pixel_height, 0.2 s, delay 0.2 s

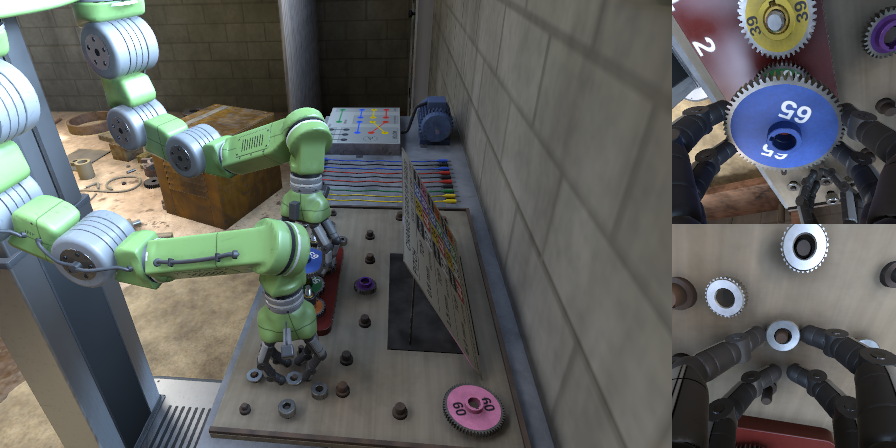R -97 629 548, 0 100 0, -99 0 -14, 27, tips 19 -22 147, 18 21 146, -18 9 147, -18 -10 147. L -84 548 752, -8 98 -16, 89 0 -45, 83, tips 19 50 147, 18 -50 147, -18 -49 147, -18 50 147. Base. Camera 656, -2 53 85, 100 4 0

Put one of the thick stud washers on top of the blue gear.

R292367027500500500485t500510497i500488497m500488495r500513495 L305271076500500500485t499469496i504546490m504546489r504453490 B500500500
